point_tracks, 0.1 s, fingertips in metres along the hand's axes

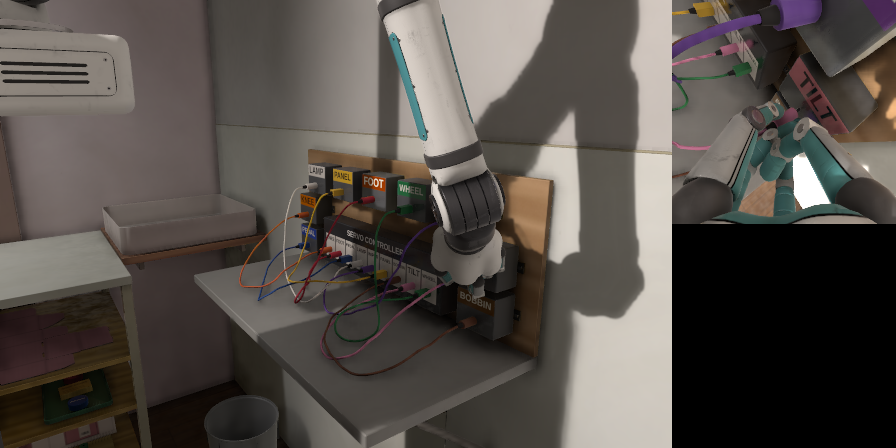R 214 82 786, 23 44 87, 74 50 -45, 12, tips 0 -14 150, -20 6 98, 9 13 147, -5 10 145, 9 3 130. Base. Camera 415, -2 -97 -24
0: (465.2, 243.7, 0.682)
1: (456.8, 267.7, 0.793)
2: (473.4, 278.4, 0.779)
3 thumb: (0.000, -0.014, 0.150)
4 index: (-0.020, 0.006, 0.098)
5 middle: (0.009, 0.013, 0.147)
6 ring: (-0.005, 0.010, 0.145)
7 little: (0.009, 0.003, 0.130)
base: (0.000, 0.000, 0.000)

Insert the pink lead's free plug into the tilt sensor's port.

0: (466.5, 243.4, 0.683)
1: (461.1, 269.4, 0.792)
2: (471.5, 276.0, 0.783)
3 thumb: (0.000, -0.005, 0.146)
4 index: (-0.020, 0.006, 0.099)
5 middle: (0.009, 0.012, 0.146)
6 ring: (-0.003, 0.004, 0.141)
